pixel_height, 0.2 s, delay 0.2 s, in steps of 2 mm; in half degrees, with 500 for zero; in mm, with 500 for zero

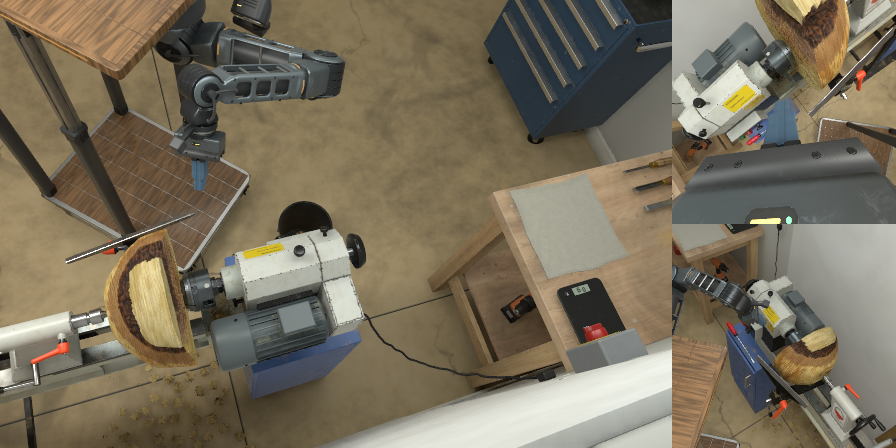R -136 1069 552, -2 86 -52, -98 8 17, 0. Camera 2394, 14 91 40, 99 -15 0

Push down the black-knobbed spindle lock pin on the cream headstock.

R252201656492455504501
